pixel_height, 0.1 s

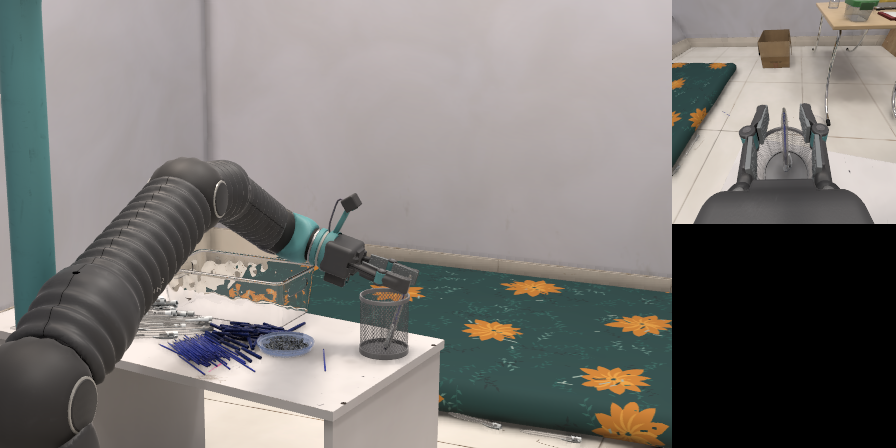R 113 477 1666, 91 27 -30, -32 0 -95, 40. Camera 604, 0 23 97, 100 -1 0

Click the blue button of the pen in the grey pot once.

R404275134
